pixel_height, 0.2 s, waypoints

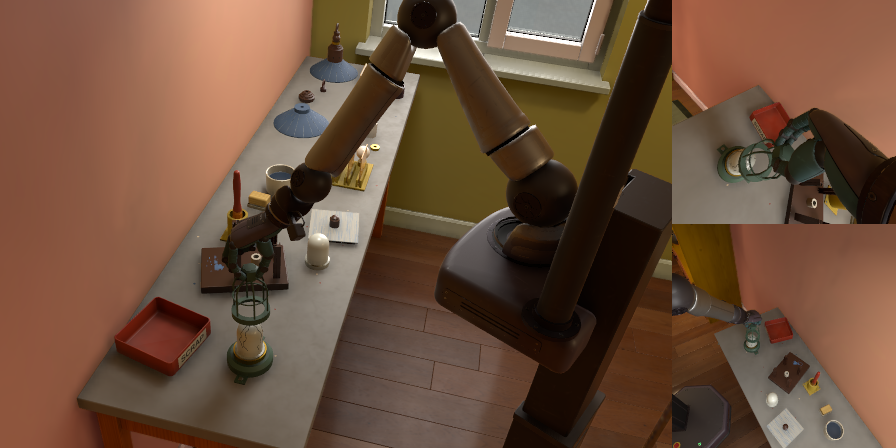R -108 898 1001, 0 100 -1, -100 0 -7, 20, tips 16 28 124, 23 59 124, 5 67 126, -10 43 56, -22 42 51. Base. Camera 1134, 4 61 79, 100 -7 0

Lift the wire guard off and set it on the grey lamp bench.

R246256234501564499485t499520493i499498499m500483493r500500500l501499500 B500500500
